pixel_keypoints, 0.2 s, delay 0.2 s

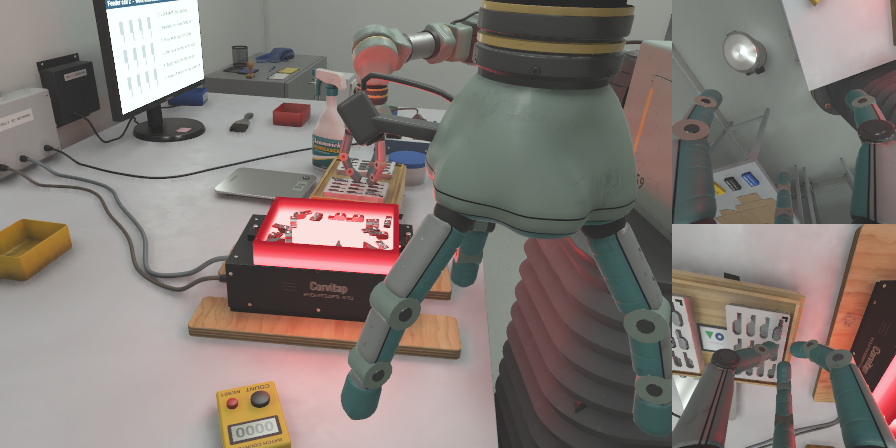R 61 -97 1053, -3 89 45, -53 37 -76, 18, tips 0 -17 147, 15 8 146, -15 9 146. L 86 68 295, -2 89 45, 5 -44 89, 142, tips 0 82 147, 71 -41 147, -71 -41 147. Base. Camera 517, 2 -89 -45

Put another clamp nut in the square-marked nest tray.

R520329431509417438516430427t500501501i499499500m500500500 L690374498 B500500500
